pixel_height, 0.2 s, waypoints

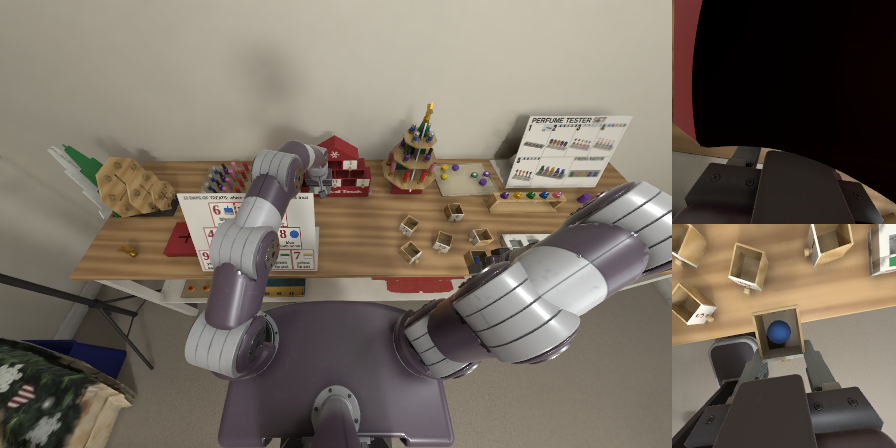R 460 672 263, 0 97 26, 100 0 1, 52. L -63 692 616, 0 97 25, 100 0 1, 52. Base. Head 0 57. Camera 791, 0 84 54, 100 0 0

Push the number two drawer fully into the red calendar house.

R481269119500500500490 L320186100501500500490 B500500500
